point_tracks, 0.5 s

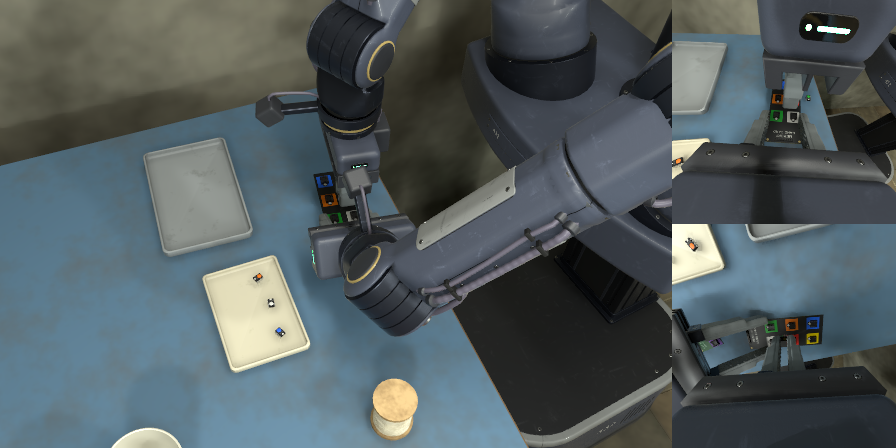R 12 -41 891, -1 61 79, -20 -78 60, 9. L 12 -4 881, -18 -29 94, 98 -15 13, 42. Camera 1511, 1 -61 -79
0: (347.6, 119.6, 0.796)
1: (347.6, 198.9, 0.882)
2: (342.7, 181.4, 0.899)
10: (366.4, 251.9, 0.768)
11: (369.7, 216.0, 0.886)
12: (320.4, 223.8, 0.877)

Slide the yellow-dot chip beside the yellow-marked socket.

0: (369.6, 92.4, 0.835)
1: (366.8, 168.3, 0.924)
2: (363.3, 157.0, 0.936)
10: (366.9, 255.4, 0.776)
11: (370.5, 221.4, 0.893)
12: (321.6, 229.3, 0.885)
